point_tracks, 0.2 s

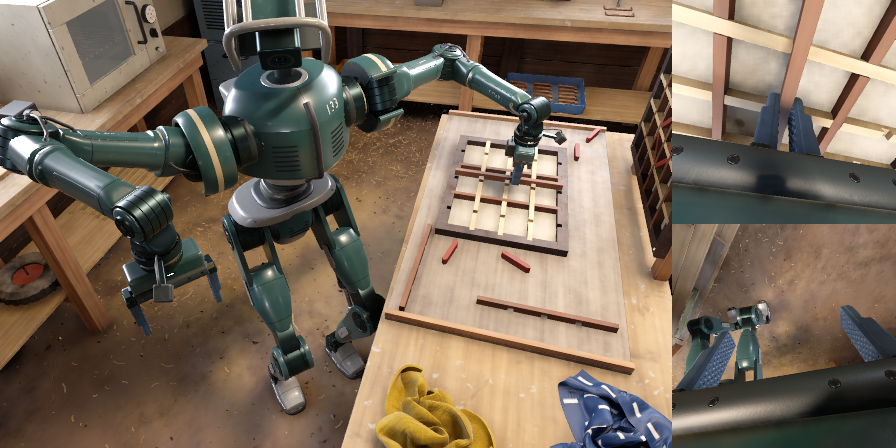R -253 141 830, 5 75 66, -85 38 -36, 110. L 497 -125 1393, 2 74 67, -28 65 -71, 11. Base. Camera 1715, -5 -74 -67
0: (160.8, 257.8, 0.750)
1: (218.0, 291.8, 0.854)
2: (142.1, 326.8, 0.806)
10: (524.9, 140.6, 1.312)
11: (514.7, 180.9, 1.382)
12: (514.9, 174.3, 1.404)
base: (0.000, 0.000, 0.000)

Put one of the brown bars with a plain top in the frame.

10: (524.7, 142.2, 1.314)
11: (514.4, 181.1, 1.387)
12: (514.9, 176.8, 1.402)
